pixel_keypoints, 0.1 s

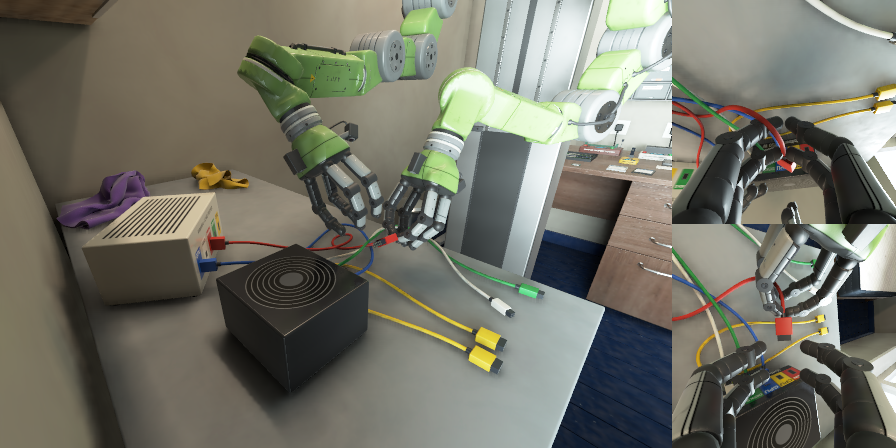R 32 -9 477, 51 86 11, 50 -19 -85, 37, tips 19 -27 146, 18 26 147, -18 26 147, -18 -26 147. L 116 24 522, -38 92 9, 50 29 -82, 1, tips 19 8 146, 18 -9 147, -18 -8 143, -18 9 143. Base. Camera 325, -2 -91 -41

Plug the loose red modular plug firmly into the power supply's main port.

R482396506515498512532491518t500500500i500500500m500500500r500500500 L594421501570521505563517497t500499500i500500500m500516492r500483491 B500500500
